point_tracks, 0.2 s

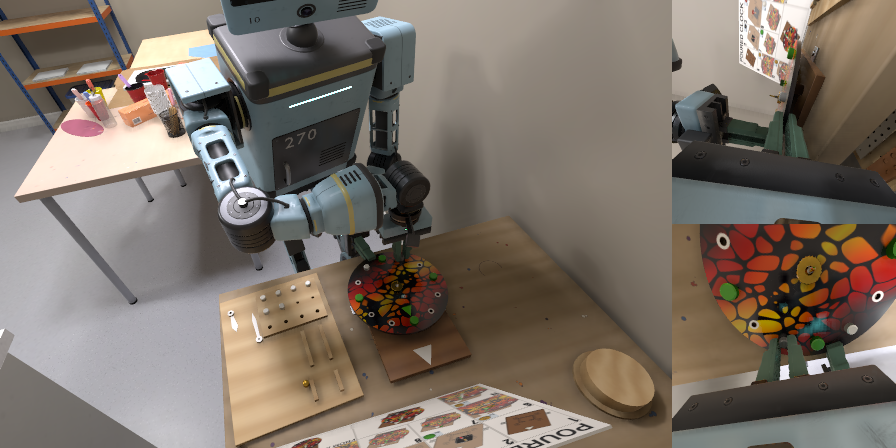R 155 71 823, 8 72 68, -96 25 -15, 12. L 83 83 848, 44 59 -67, 7 72 69, 6. Base. Camera 685, -8 -72 -69
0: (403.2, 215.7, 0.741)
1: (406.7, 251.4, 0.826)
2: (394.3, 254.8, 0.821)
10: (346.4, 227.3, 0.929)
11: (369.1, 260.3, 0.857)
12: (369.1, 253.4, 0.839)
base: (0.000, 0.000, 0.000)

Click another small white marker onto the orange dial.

0: (403.1, 217.8, 0.745)
1: (404.3, 253.7, 0.829)
2: (396.5, 255.9, 0.826)
10: (346.4, 227.4, 0.929)
11: (369.1, 259.8, 0.856)
12: (369.2, 254.4, 0.842)
